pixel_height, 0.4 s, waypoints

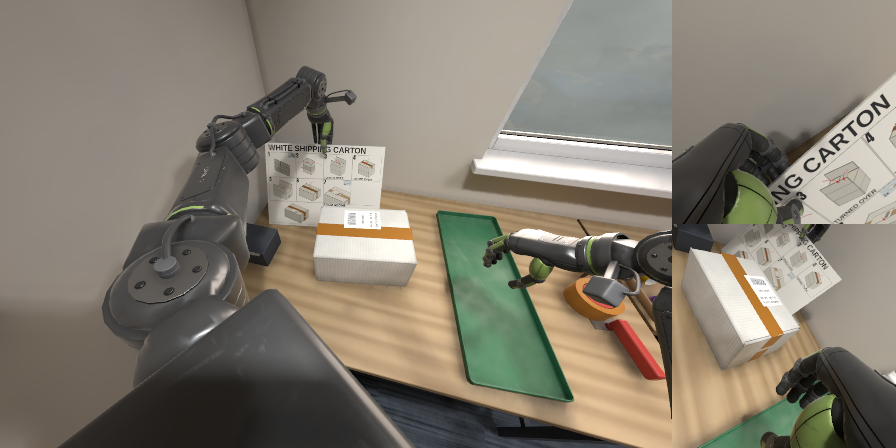R 343 408 239, -2 100 4, -46 -4 89, 40, tips 15 20 125, 21 74 126, 4 74 126, -13 75 122, -28 77 109. L -36 392 714, -4 98 -18, -20 -18 -96, 25, tips 15 -28 123, 21 -68 125, 4 -69 125, -12 -69 121, -27 -71 109. Base. Head 45 47. Camera 651, 0 74 68, 100 0 0

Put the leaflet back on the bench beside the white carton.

R501271244500500500501t499500499i500499500m500500500r500500500 L325147260500500500494t500498501i500505501m500505500r500507500l500508500 B500500500
